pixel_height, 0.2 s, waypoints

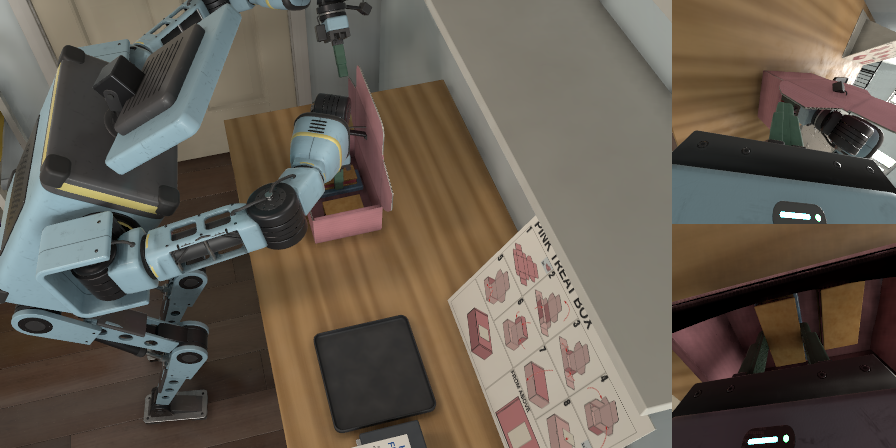R -36 1230 1051, 1 100 -2, 24 -2 -97, 44. L -15 1079 1242, 16 74 -65, 17 -67 -72, 0. Base. Camera 1271, -2 80 59, 100 3 0

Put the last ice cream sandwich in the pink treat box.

R335176037500500500518 L342071193 B500500500
